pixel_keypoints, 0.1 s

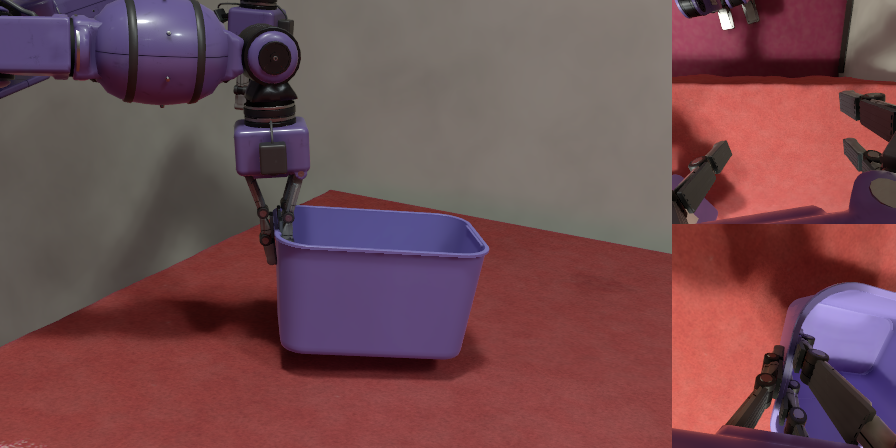R -75 32 1213, 3 95 30, 99 -6 8, 3. L -145 -210 1656, -8 96 28, 20 -26 94, 128. Camera 1331, 8 -96 -28

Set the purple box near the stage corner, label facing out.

R436399501434535501449534501 L420216500
